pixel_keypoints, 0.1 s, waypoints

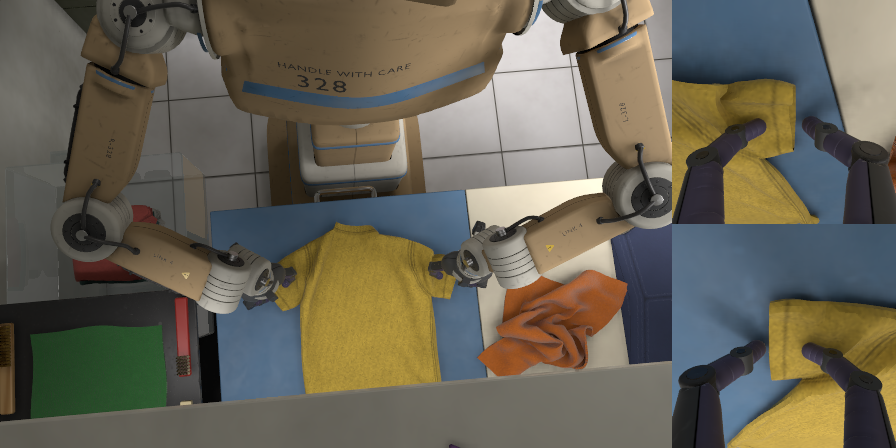R -123 136 1127, 11 26 96, 80 -59 7, 33, tips 0 -25 146, 0 24 146. L 236 111 1129, -5 29 96, 96 29 -3, 33, tips 0 25 146, 0 -24 146. Base. Camera 1972, 0 -12 -99

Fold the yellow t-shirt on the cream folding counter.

R425584502427611502450584503t500501500i500500500 L630560503624585502602575502t500499500i500501500 B500500500
